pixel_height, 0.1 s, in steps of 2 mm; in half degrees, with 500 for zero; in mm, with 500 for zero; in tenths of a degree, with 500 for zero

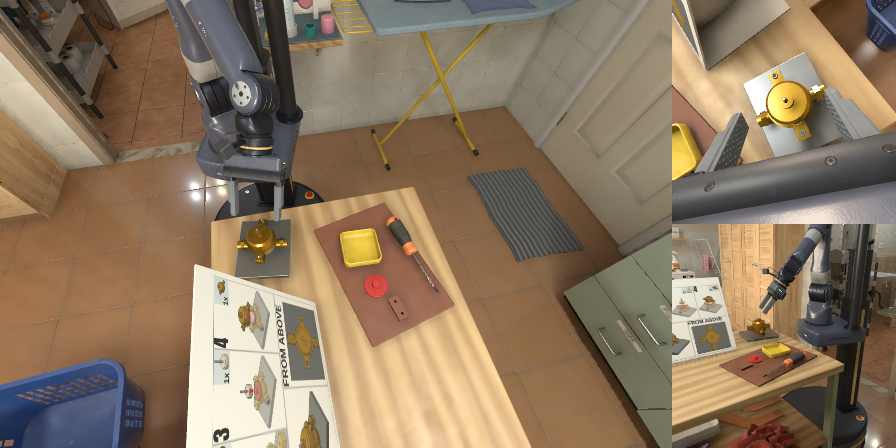R -165 520 360, -9 81 -58, -99 -1 14, 80. Base. Camera 1507, 0 84 54, 100 0 0

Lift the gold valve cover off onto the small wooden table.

R256221483499500499493 B500500500
